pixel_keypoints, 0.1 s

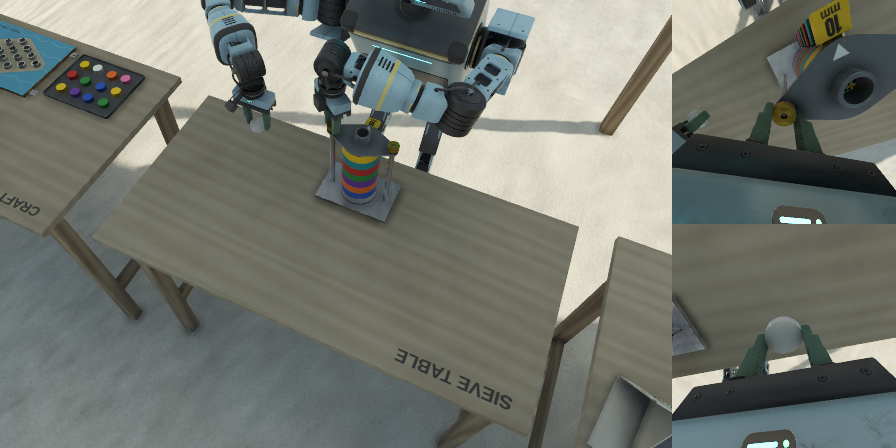R -227 -298 1480, -1 52 85, -91 -36 21, 48. L -9 -259 1313, -1 52 85, 45 76 -46, 29. Base. Camera 1241, 1 -52 -85

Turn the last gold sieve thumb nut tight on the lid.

R417302500431352501414343499 L496299502497355507495346497 B500500500
